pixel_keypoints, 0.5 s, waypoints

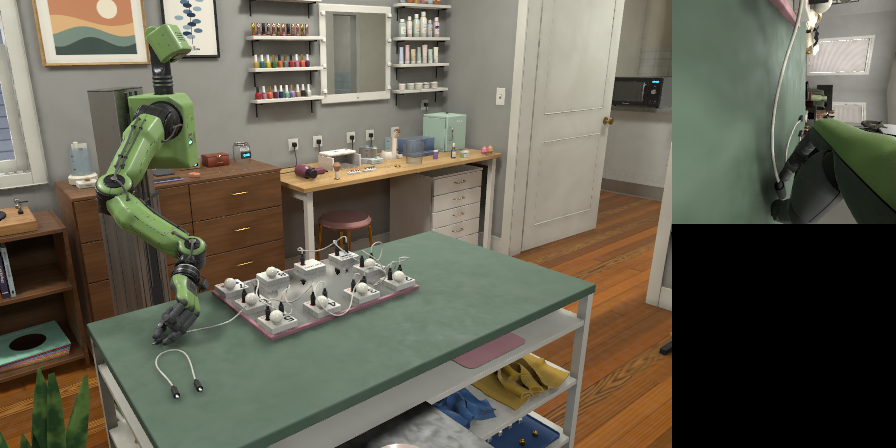R -374 245 1158, -53 76 -38, 69 14 -71, 11, tips 12 28 124, 15 66 125, 6 43 74, -10 40 66. Base. Camera 1415, -2 -96 -29

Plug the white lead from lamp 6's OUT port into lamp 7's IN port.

R363602501327666498330671505t504506500i501494500m500500499r500500500 B500500499
